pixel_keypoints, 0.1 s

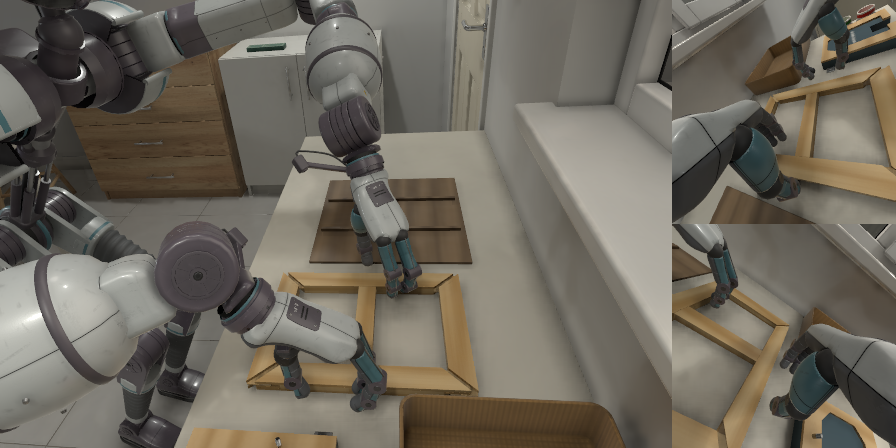R -8 215 589, 9 84 54, 99 -1 -15, 55, tips 21 21 153, 30 95 155, 6 96 155. L 78 81 777, 9 83 55, -46 -46 76, 73, tips 22 -12 153, 29 -104 155, 6 -105 155. Camera 548, -9 -83 -55

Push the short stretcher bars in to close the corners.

R502609503483709502536712503t500499500i500500500m500500500 L529473473517543472549581481t500499500i500500500m500500500
